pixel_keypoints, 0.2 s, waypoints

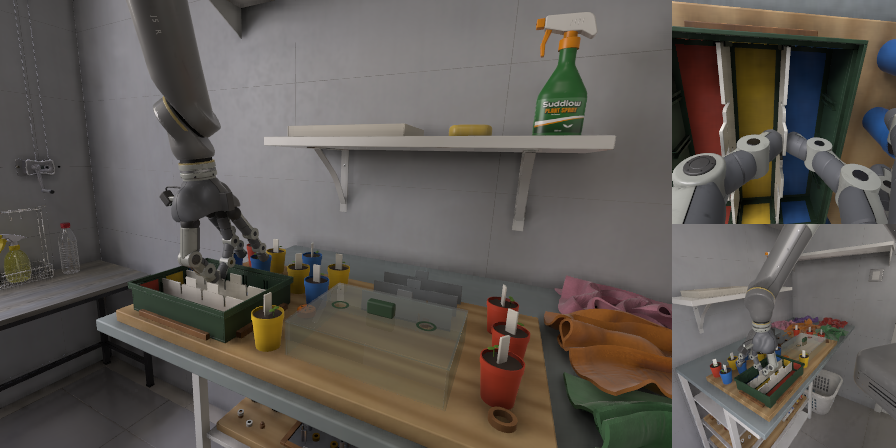R -225 87 636, 7 96 28, 46 -28 84, 0, tips 0 -13 176, 30 99 175, 0 9 178, -30 99 175. Base. Camera 294, 3 -98 -19

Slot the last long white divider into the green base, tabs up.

R369476500376572496386563504t500499500i500500500m500503500r500500500 B500500500
